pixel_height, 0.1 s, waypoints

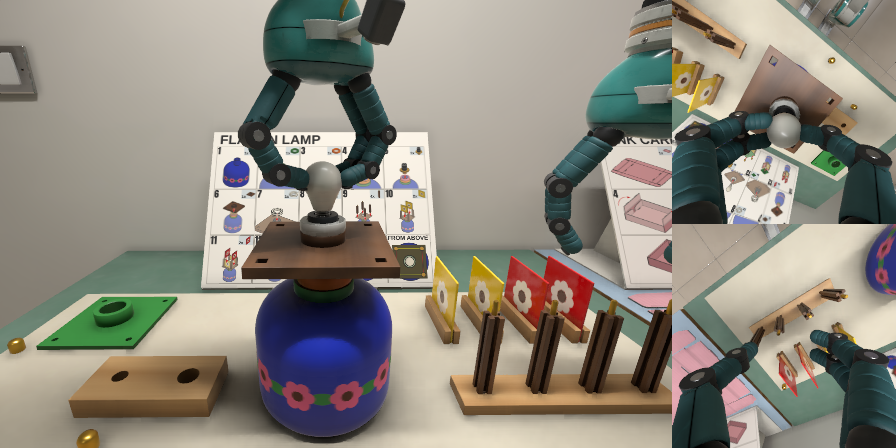R 249 96 264, -1 100 0, -89 -1 46, 58, tips 0 -38 146, 12 36 147, -12 37 146. L -12 54 282, 0 100 -1, -86 0 -52, 24, tips 0 22 129, 12 -19 131, -12 -19 131. Base. Head 0 17. Camera 281, 0 30 96, 100 0 0

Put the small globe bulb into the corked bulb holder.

R622240184500500500499t500500500i500500500m500500500 L321186227500502500486t500489495i500509496m500510495 B500500500 E498500
